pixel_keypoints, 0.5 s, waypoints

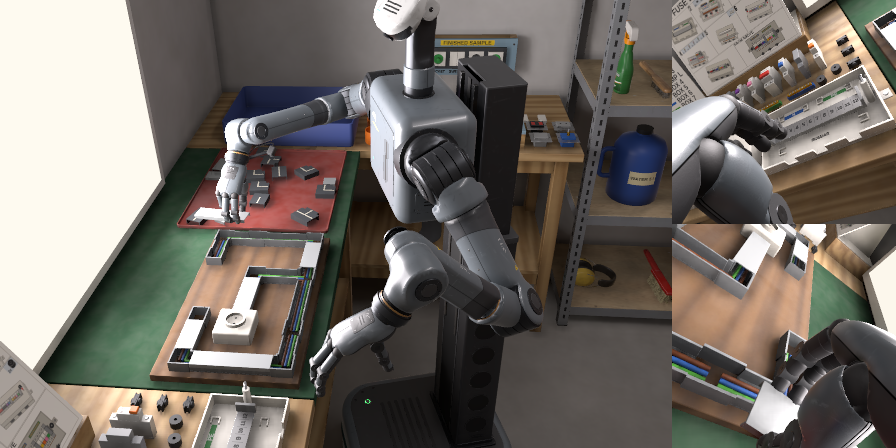R -265 -27 1826, 2 84 54, -31 52 -80, 35, tips 16 18 123, 26 69 124, 6 70 124, -13 42 57. L 29 245 1126, 4 84 54, 98 -12 12, 96, tips 17 13 122, 29 -106 123, 6 -107 125, -18 -107 121. Base. Camera 1839, -4 -84 -54

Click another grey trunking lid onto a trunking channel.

R419453451421507449427519455t504534490i499483495m500484494r500500500 L514635499550710500482725499
